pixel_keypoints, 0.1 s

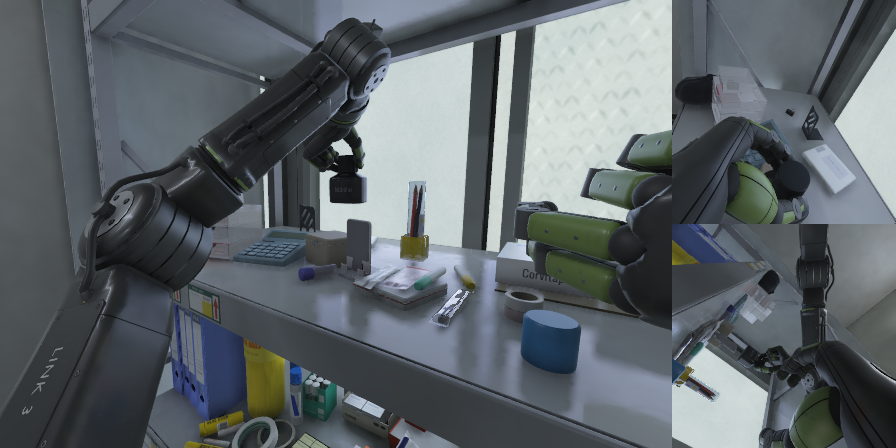R 171 3 185, 26 -22 94, -97 -3 26, 54, tips 15 12 125, 24 81 126, 6 82 125, -10 40 66, -21 39 60. L 17 -114 552, 41 49 77, 86 8 -51, 30, tips 15 -21 124, 24 -66 126, 7 -66 125, -10 -42 56, -22 -42 51. Camera 1493, 0 -99 -14

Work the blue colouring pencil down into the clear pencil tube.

R932677502841508504708502498t500500500m500500500r500500500l501500499 L506333510539408517522408503t502485497i499508498m500507498r500500500l500500500
